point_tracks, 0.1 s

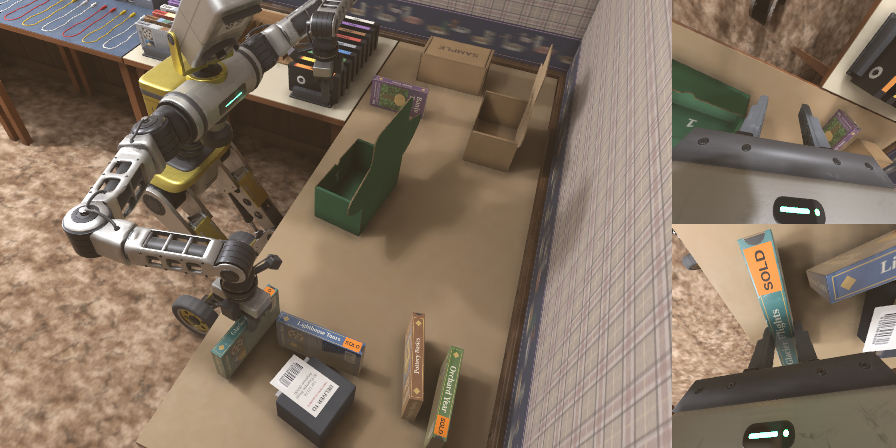R -189 205 1026, -5 66 75, 85 42 -32, 26. L -24 -375 1382, 3 57 82, 18 -81 55, 44. Base. Camera 1009, 4 -66 -75
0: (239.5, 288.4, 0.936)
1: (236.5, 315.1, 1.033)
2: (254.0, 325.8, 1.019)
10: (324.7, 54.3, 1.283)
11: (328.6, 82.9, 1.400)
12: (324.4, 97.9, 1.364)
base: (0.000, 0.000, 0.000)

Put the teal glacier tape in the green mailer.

0: (239.1, 286.1, 0.930)
1: (237.6, 314.1, 1.026)
2: (252.2, 323.0, 1.014)
